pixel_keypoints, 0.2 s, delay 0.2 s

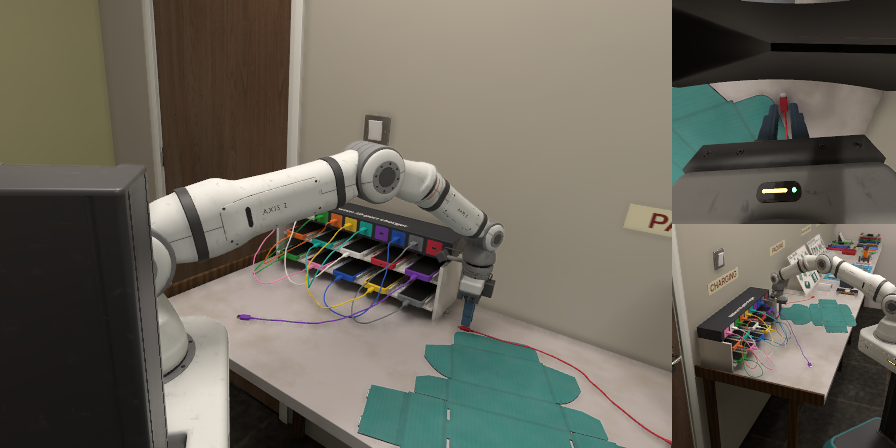R 325 234 977, -7 95 31, 49 -24 84, 16. Base. Camera 537, 7 -95 -31

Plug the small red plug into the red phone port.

R636586506626656506630646506 B500500500
